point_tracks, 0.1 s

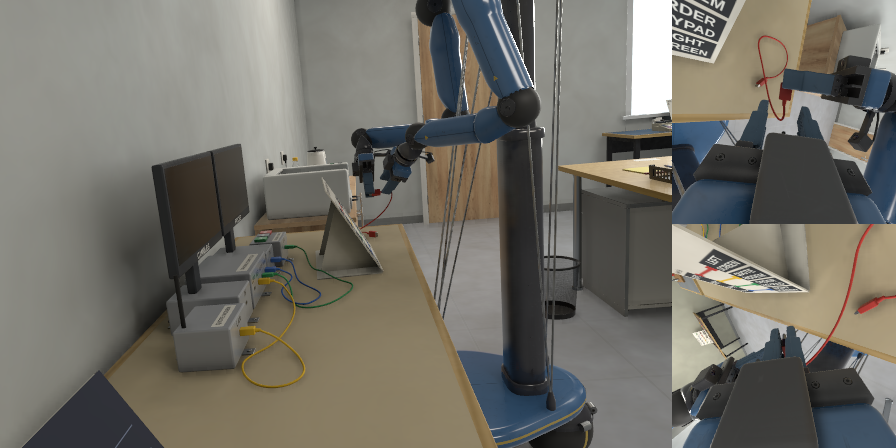R 107 -102 1711, 8 84 -54, 4 54 84, 10. L 157 -126 1672, -33 54 77, -4 -83 56, 44. Base. Camera 411, -9 -98 -20
0: (364.4, 161.7, 1.775)
1: (368.7, 188.1, 1.698)
2: (368.6, 193.6, 1.723)
10: (401.8, 158.4, 1.579)
11: (384.3, 174.8, 1.689)
12: (386.3, 190.8, 1.654)
base: (0.000, 0.000, 0.000)

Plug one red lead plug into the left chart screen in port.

0: (365.5, 161.2, 1.775)
1: (368.2, 188.4, 1.701)
2: (368.4, 192.1, 1.718)
10: (401.7, 158.4, 1.579)
11: (384.2, 174.8, 1.689)
12: (386.2, 190.9, 1.654)
